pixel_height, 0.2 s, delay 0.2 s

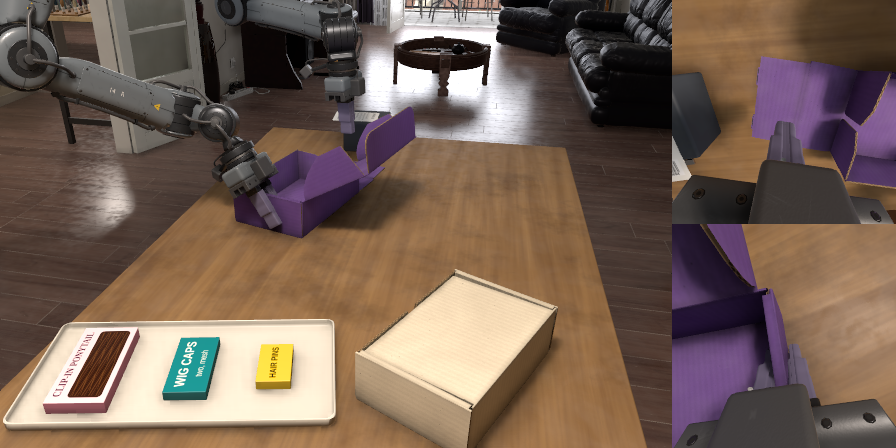R -118 523 1031, 50 82 -28, -49 0 -87, 13. L 23 447 1344, 8 100 -5, -48 0 -88, 0. Base. Camera 552, 0 46 89, 100 1 0

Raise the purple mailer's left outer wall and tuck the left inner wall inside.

R276220023499500498487 L363134064506500509500
